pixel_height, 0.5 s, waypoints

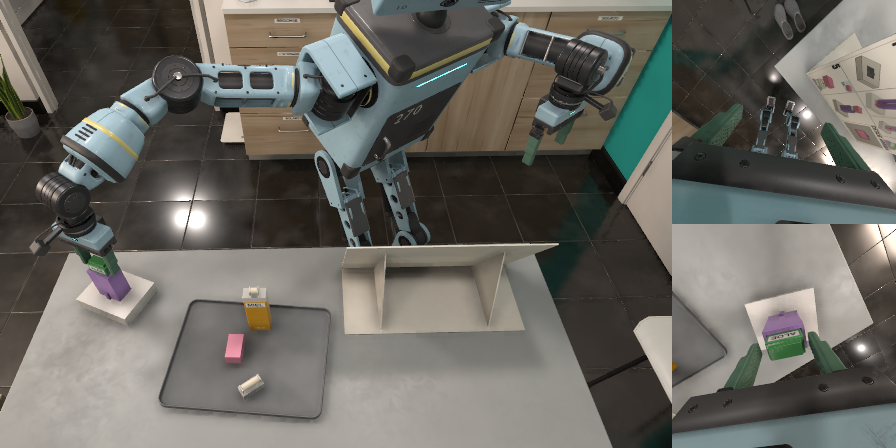R -513 844 654, -2 100 0, -93 -2 38, 65. L 471 670 848, 0 100 0, -79 0 -62, 110. Base. Camera 989, 1 74 68, 100 -1 0

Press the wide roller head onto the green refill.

R111266183500487500500 L544147319 B500500500
